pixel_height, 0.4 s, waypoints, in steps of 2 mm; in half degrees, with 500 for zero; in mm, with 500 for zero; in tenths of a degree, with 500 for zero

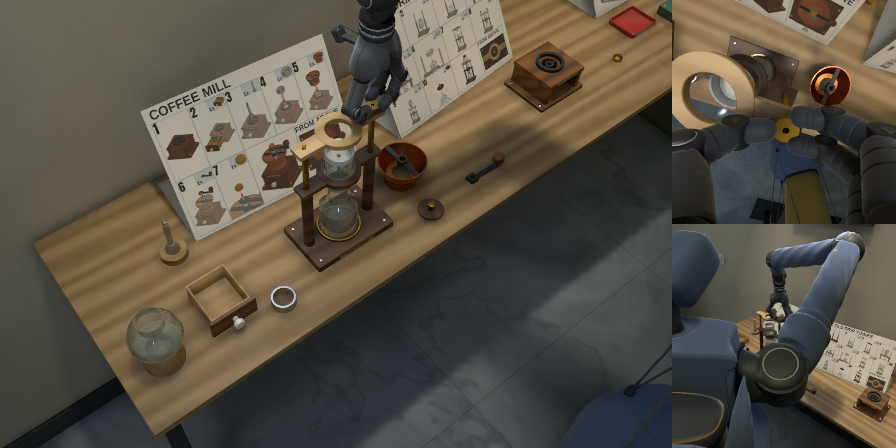R 66 964 973, 0 100 0, 60 1 80, 11, tips 0 -19 157, 15 15 159, -15 14 159. Base. Camera 2059, 0 81 59, 100 0 0

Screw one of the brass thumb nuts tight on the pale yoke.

R370108548500591500489t500515491i500489494m500489495 B500500500
